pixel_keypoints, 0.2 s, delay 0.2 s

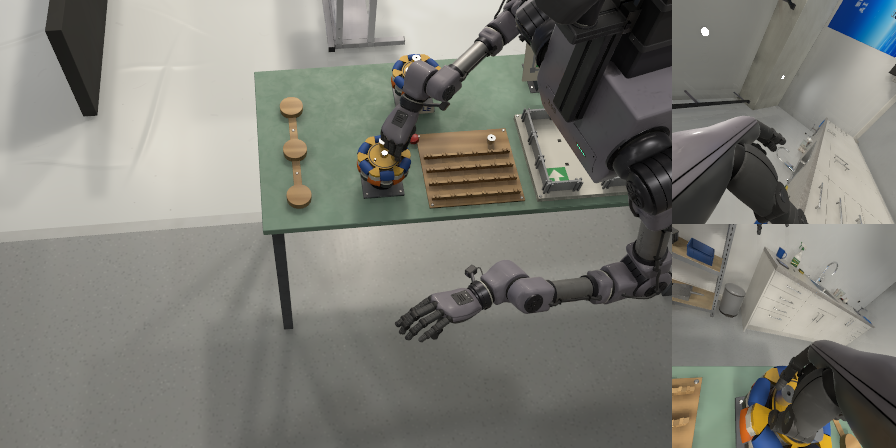R 177 -198 1990, 0 52 86, -56 71 -43, 14, tips 15 25 124, 22 65 125, 5 43 74, -11 40 66, -27 37 59. L 181 231 1566, -59 75 30, 68 27 68, 96, tips 15 12 123, 26 -105 124, 5 -106 125, -16 -106 122, -40 -102 103. Base. Camera 2556, 1 -51 -86

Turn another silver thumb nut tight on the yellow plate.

R556346502556380503549395501t500500500i500502501m500500500r500500500l499500500 L615597500595661501563648500 B501500500
